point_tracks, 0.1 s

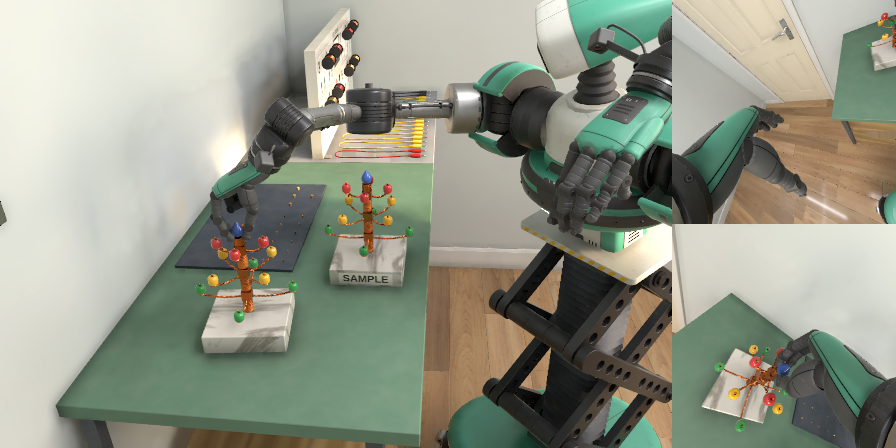R -168 15 1072, 5 88 47, -99 -2 16, 8, tips 15 36 124, 24 60 125, 6 59 125, -11 43 56, -22 42 51. L 312 -25 751, 6 88 47, 86 -29 43, 96, tips 15 12 123, 21 -106 124, 4 -106 125, -13 -107 122, -28 -104 102. Base. Camera 1537, -6 -88 -47
0: (228.8, 168.0, 1.015)
1: (246.1, 231.8, 1.070)
2: (230.3, 231.4, 1.074)
3: (0.015, 0.036, 0.124)
4: (0.024, 0.060, 0.125)
5: (0.006, 0.059, 0.125)
6: (-0.011, 0.043, 0.056)
7: (-0.022, 0.042, 0.051)
10: (606.1, 107.0, 0.694)
11: (622.7, 190.0, 0.775)
12: (557.8, 215.9, 0.726)
13: (0.015, 0.012, 0.123)
14: (0.021, -0.106, 0.124)
15: (0.004, -0.106, 0.125)
16: (-0.013, -0.107, 0.122)
17: (-0.028, -0.104, 0.102)
base: (0.000, 0.000, 0.000)

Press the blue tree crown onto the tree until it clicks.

0: (227.9, 168.2, 1.016)
1: (243.2, 231.9, 1.071)
2: (232.1, 231.6, 1.074)
3: (0.017, 0.054, 0.117)
4: (0.022, 0.052, 0.122)
5: (0.006, 0.050, 0.121)
6: (-0.011, 0.043, 0.055)
7: (-0.022, 0.041, 0.051)
10: (605.3, 106.9, 0.694)
11: (622.0, 189.9, 0.775)
12: (557.1, 215.8, 0.726)
